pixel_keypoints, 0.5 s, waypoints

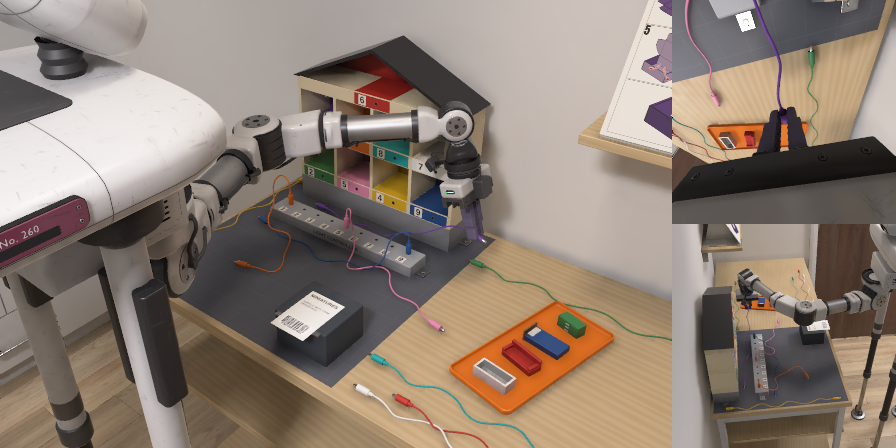R 271 14 1350, 24 90 36, 63 -42 65, 10. Base. Camera 865, -2 -85 -53

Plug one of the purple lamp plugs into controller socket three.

R624361435612448463621444454 B500500500
